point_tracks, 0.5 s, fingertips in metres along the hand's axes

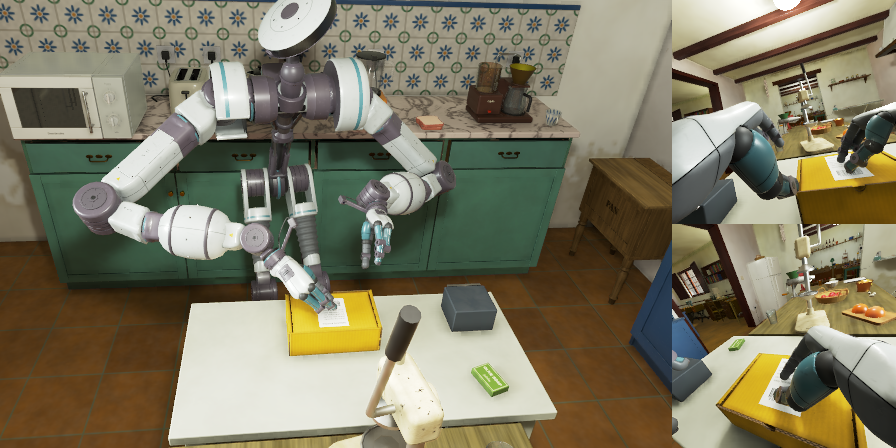R -18 205 1430, 68 56 47, 22 46 -86, 5, tips 22 40 154, 23 77 155, 8 54 93. L 100 100 1492, -17 95 -26, -37 18 91, 37, tips 21 -18 154, 22 -98 154, 9 -54 93. Base. Camera 1034, 4 -85 -53
0: (296.0, 276.9, 1.373)
1: (327.2, 297.5, 1.441)
2: (329.2, 303.0, 1.419)
3 thumb: (0.022, 0.040, 0.154)
4 index: (0.023, 0.077, 0.155)
5 middle: (0.008, 0.054, 0.093)
10: (377.6, 218.1, 1.523)
11: (366.7, 260.4, 1.518)
12: (375.6, 257.9, 1.466)
13 thumb: (0.021, -0.018, 0.154)
14 index: (0.022, -0.098, 0.154)
15 middle: (0.009, -0.054, 0.093)
base: (0.000, 0.000, 0.000)

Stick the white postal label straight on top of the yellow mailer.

0: (278.2, 262.1, 1.340)
1: (310.3, 280.9, 1.417)
2: (313.3, 290.7, 1.381)
3 thumb: (0.021, 0.027, 0.153)
4 index: (0.023, 0.090, 0.155)
10: (377.5, 218.2, 1.523)
11: (366.7, 260.5, 1.518)
12: (375.6, 257.9, 1.466)
13 thumb: (0.022, -0.018, 0.154)
15 middle: (0.009, -0.054, 0.092)
